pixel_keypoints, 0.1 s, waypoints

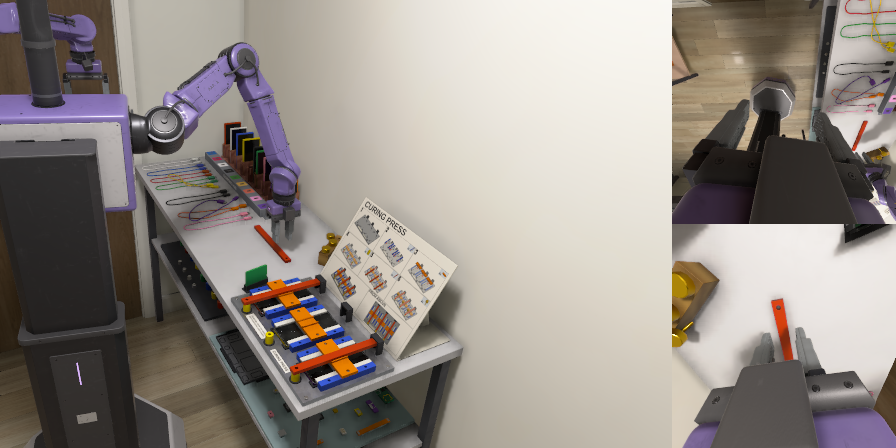R -167 39 1700, -9 88 47, -85 18 -50, 33. L -765 -379 1700, -9 87 48, 94 -8 32, 94. Base. Camera 923, 9 -87 -48

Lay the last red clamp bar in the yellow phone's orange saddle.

R447472510453522509438526510 L249258500 B500500500
